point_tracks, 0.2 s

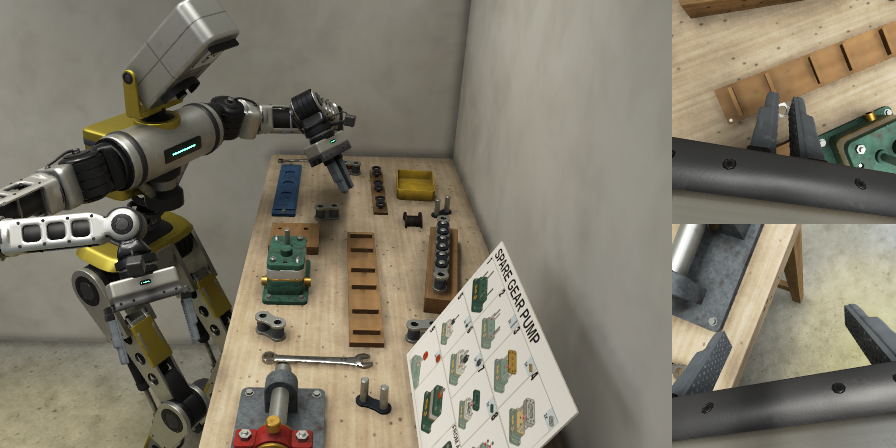R -293 202 1087, 29 95 -6, -85 23 -48, 110. L 23 -92 1550, 44 89 12, -56 38 -74, 12. Base. Camera 826, 2 -88 -47
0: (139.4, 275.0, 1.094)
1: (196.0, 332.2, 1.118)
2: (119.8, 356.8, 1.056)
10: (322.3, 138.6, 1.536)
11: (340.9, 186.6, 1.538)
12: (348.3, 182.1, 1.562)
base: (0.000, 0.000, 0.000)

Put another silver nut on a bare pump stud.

0: (139.3, 275.1, 1.094)
1: (196.0, 332.2, 1.118)
2: (119.7, 357.0, 1.056)
10: (309.9, 148.5, 1.491)
11: (329.1, 197.6, 1.495)
12: (334.5, 194.8, 1.509)
